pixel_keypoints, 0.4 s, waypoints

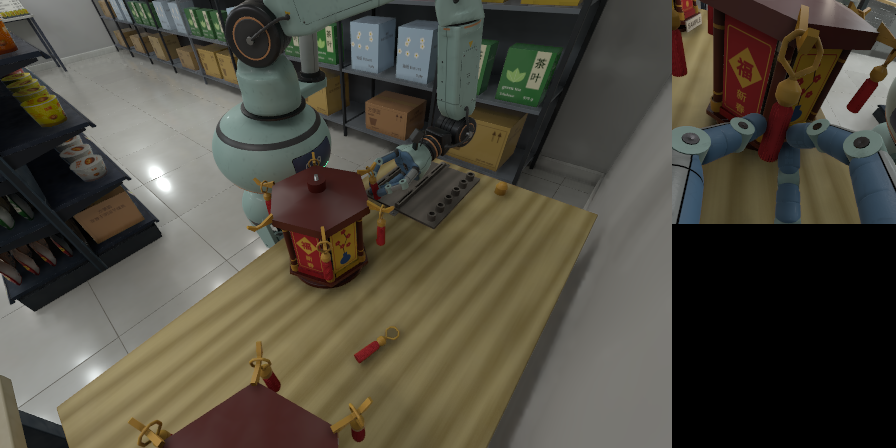R 96 -86 718, -79 60 -14, -44 -40 80, 16, tips 0 -24 147, 9 6 142, -8 10 147. Base. Camera 562, -8 -72 -69

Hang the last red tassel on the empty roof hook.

R577402500545450489533439510t500498499i511506504m486504500 B500500500
